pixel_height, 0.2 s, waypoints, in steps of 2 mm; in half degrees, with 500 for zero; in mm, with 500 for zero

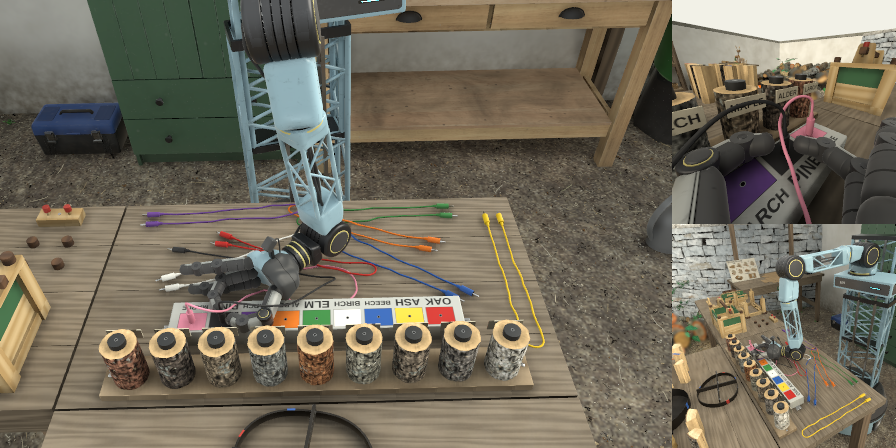R -228 887 691, -71 11 -70, -70 2 71, 22, tips 0 -24 158, 30 123 159, 0 22 160, -30 120 161. Camera 1751, -1 69 73, 100 1 0

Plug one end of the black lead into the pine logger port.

R227309434500500500499t500500500i500502498m500500500r500504496
